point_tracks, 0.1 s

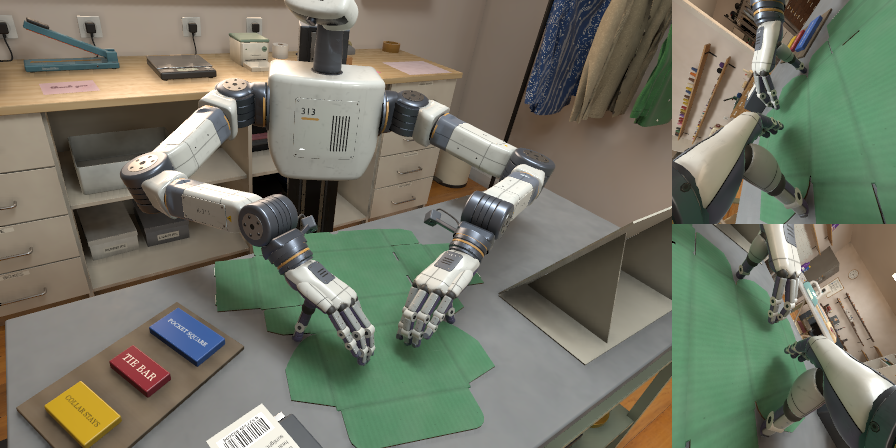R -5 190 700, 0 98 22, 91 9 -41, 96, tips 13 -17 121, 21 106 124, 4 106 125, -13 107 122, -28 104 102. L 156 176 753, -10 97 21, 76 -6 65, 96, tips 13 20 120, 21 -106 124, 4 -106 125, -13 -107 122, -28 -104 102. Base. Camera 562, 10 -84 -54
0: (331.9, 270.4, 0.674)
1: (300.3, 335.0, 0.724)
2: (366.2, 349.6, 0.676)
3: (0.013, -0.017, 0.121)
4: (0.021, 0.106, 0.124)
5: (0.004, 0.106, 0.125)
6: (-0.013, 0.107, 0.122)
7: (-0.028, 0.104, 0.102)
10: (436.2, 259.0, 0.728)
11: (445.8, 319.0, 0.790)
12: (403.3, 333.2, 0.715)
13: (0.013, 0.020, 0.120)
14: (0.021, -0.106, 0.124)
15: (0.004, -0.106, 0.125)
16: (-0.013, -0.107, 0.122)
17: (-0.028, -0.104, 0.102)
base: (0.000, 0.000, 0.000)

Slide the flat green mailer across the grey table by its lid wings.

0: (326.3, 279.8, 0.665)
1: (296.4, 345.0, 0.714)
2: (360.7, 359.5, 0.668)
3: (0.019, -0.011, 0.124)
10: (437.9, 273.9, 0.705)
11: (446.7, 335.0, 0.767)
12: (403.5, 350.5, 0.692)
13: (0.019, 0.007, 0.125)
